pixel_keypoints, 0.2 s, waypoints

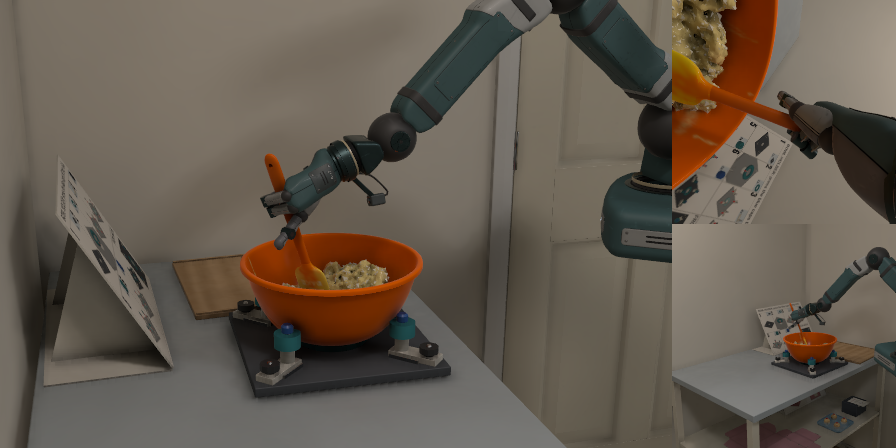R -122 -22 1365, -85 28 45, -35 35 -87, 0, tips 66 95 79, 23 46 56, 6 46 54. Base. Camera 606, 0 -96 -28

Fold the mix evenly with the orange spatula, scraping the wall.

R518447481451477480446483480t499500500i501503499m500502497 B500500500
